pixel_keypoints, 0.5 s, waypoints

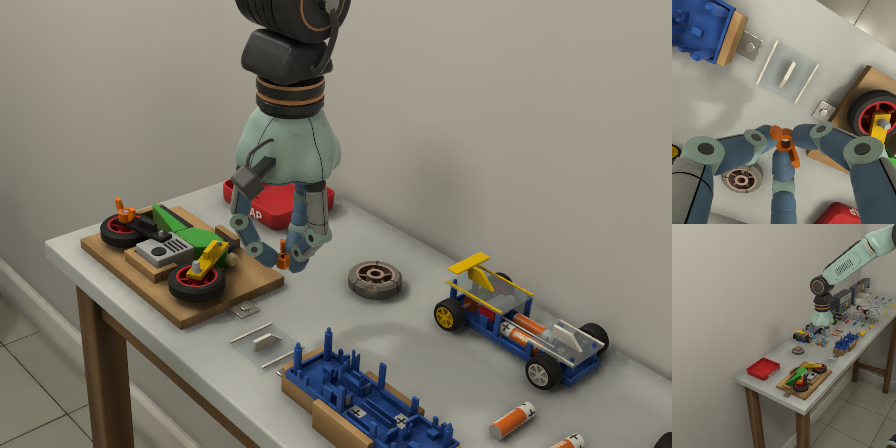R -47 26 877, -5 87 49, -64 -40 65, 11, tips 0 -13 147, 13 8 147, -10 6 147. Base. Camera 1325, 5 -87 -49

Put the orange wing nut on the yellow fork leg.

R366343534379511545360510520t500506497i490494495m509496496 B500500500
